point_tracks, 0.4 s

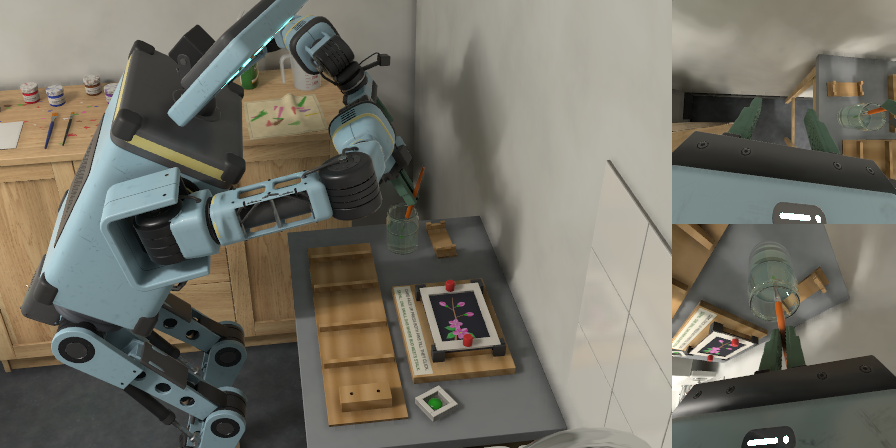R 160 -57 1825, 53 79 33, 37 -56 74, 8. L 117 -227 1978, 59 68 44, -7 58 -81, 60. Base. Camera 1160, -4 -81 -58
0: (381.6, 150.5, 1.786)
1: (408.3, 199.9, 1.814)
2: (412.3, 192.9, 1.835)
10: (355.7, 85.4, 1.926)
11: (385.2, 133.2, 1.946)
12: (386.2, 116.1, 2.011)
base: (0.000, 0.000, 0.000)

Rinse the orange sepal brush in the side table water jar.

0: (375.5, 149.9, 1.787)
1: (402.8, 198.3, 1.819)
2: (405.8, 193.2, 1.834)
10: (355.6, 85.4, 1.926)
11: (385.2, 133.2, 1.946)
12: (386.1, 116.2, 2.011)
